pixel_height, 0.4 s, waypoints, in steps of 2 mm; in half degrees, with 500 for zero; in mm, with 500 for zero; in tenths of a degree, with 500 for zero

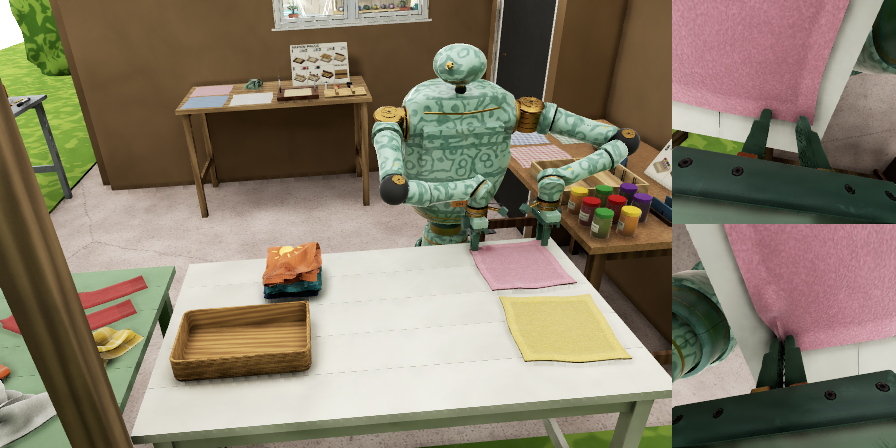R 418 920 1479, 1 100 -5, 5 -5 -100, 4. L 644 908 1484, 0 100 -1, -7 1 100, 30. Base. Camera 1736, -2 48 88, 100 5 0

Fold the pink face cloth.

R473246406500500501496 L539237414500500500500 B500500500
